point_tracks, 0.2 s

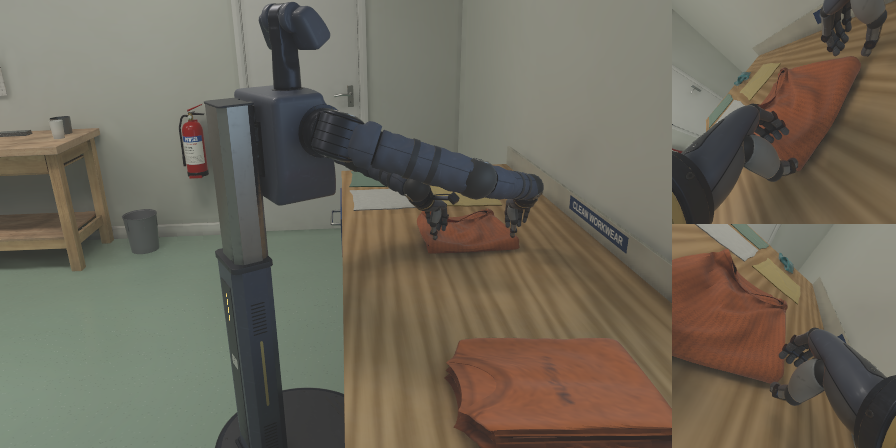R 539 14 1689, 6 86 50, 13 -51 85, 40, tips 15 19 124, 21 74 125, 4 74 125, -12 75 122, -28 77 109. L 317 22 1695, 14 87 48, -50 48 -72, 40, tips 15 -19 124, 21 -74 125, 4 -74 125, -12 -75 122, -27 -76 109. Base. Camera 1490, -4 -94 -34
0: (514.3, 192.7, 1.629)
1: (511.7, 232.5, 1.664)
2: (508.9, 222.5, 1.715)
3: (0.015, 0.019, 0.124)
4: (0.021, 0.074, 0.125)
5: (0.004, 0.074, 0.125)
6: (-0.012, 0.075, 0.122)
7: (-0.028, 0.077, 0.109)
10: (435.8, 195.5, 1.637)
11: (434.0, 235.0, 1.673)
12: (441.2, 225.4, 1.716)
13: (0.015, -0.019, 0.124)
14: (0.021, -0.074, 0.125)
15: (0.004, -0.074, 0.125)
16: (-0.012, -0.075, 0.122)
17: (-0.027, -0.076, 0.109)
base: (0.000, 0.000, 0.000)

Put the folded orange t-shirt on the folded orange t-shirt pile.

0: (514.2, 194.5, 1.631)
1: (511.8, 234.0, 1.668)
2: (508.0, 223.6, 1.719)
6: (-0.012, 0.074, 0.122)
10: (435.8, 197.5, 1.640)
11: (434.2, 236.7, 1.677)
12: (440.5, 226.9, 1.721)
17: (-0.027, -0.077, 0.109)
